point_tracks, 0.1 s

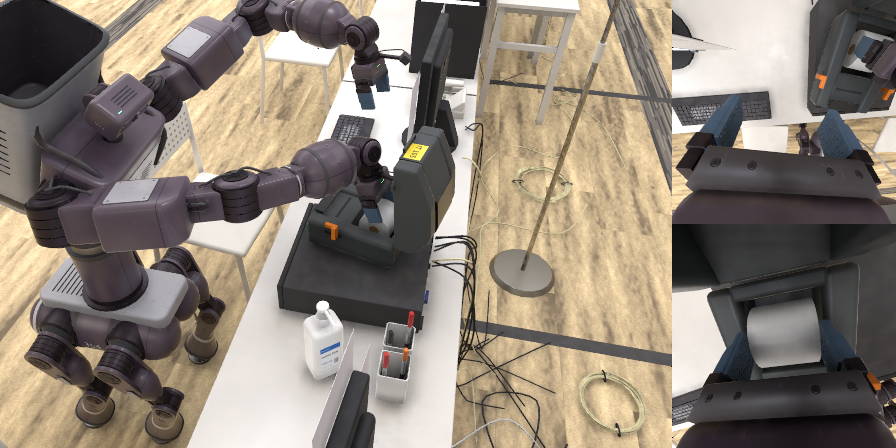R 120 -42 1449, 30 79 54, -45 62 -64, 80. L 108 -349 1502, 24 78 57, -44 61 -65, 94. Camera 1193, 0 -72 -69
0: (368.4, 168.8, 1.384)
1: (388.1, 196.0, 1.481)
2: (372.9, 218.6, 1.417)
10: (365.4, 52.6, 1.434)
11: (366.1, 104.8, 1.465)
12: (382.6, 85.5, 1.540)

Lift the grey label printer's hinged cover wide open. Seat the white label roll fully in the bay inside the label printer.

0: (367.7, 173.3, 1.395)
1: (386.7, 201.1, 1.488)
2: (373.2, 221.5, 1.431)
10: (364.9, 52.2, 1.433)
11: (365.7, 104.3, 1.464)
12: (382.2, 85.1, 1.539)
